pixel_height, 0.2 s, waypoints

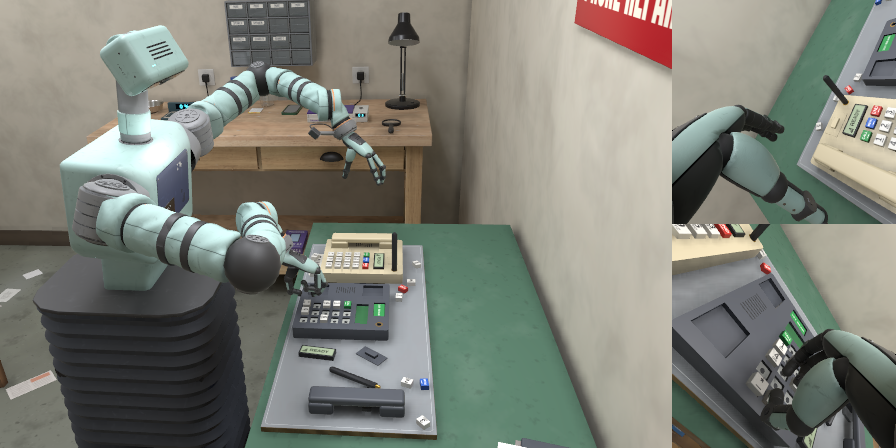R -88 690 1081, -2 99 -15, 99 0 -11, 9, tips 15 24 90, 14 55 92, 5 37 62. L 48 540 1396, 0 100 0, -86 0 50, 81, tips 13 10 103, 18 -89 104, 3 -90 105. Base. Camera 756, -1 43 90, 100 3 0

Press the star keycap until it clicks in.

R306298061500500500493t500505500i501495500m500500500 L361177216 B500500500
